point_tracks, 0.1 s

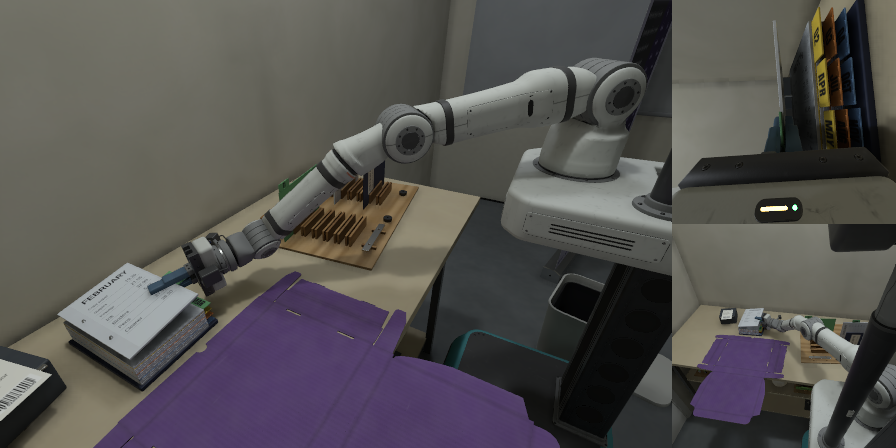R -343 127 680, -80 42 -43, 9 79 61, 3. Base. Camera 535, -3 -86 -51
0: (215.0, 260.2, 0.731)
1: (153.4, 285.1, 0.672)
2: (158.2, 293.4, 0.687)
base: (0.000, 0.000, 0.000)

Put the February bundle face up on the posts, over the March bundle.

0: (214.0, 260.0, 0.728)
1: (151.5, 285.5, 0.668)
2: (160.3, 297.8, 0.693)
